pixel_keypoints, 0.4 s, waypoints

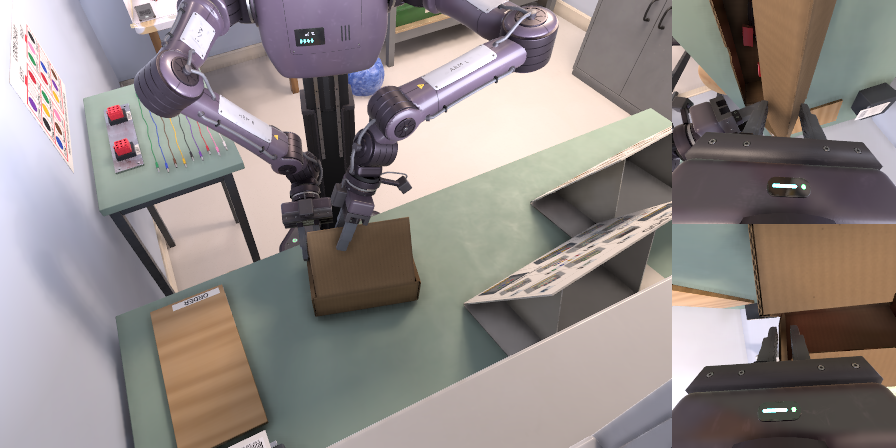R -52 66 994, 13 94 -31, 99 -13 1, 18. L 11 26 942, -29 80 53, 10 58 -81, 45. Base. Camera 1764, -6 -63 -78

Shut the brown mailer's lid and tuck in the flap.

R468452500466530514483527514 L523446501507532505503506499 B500500500
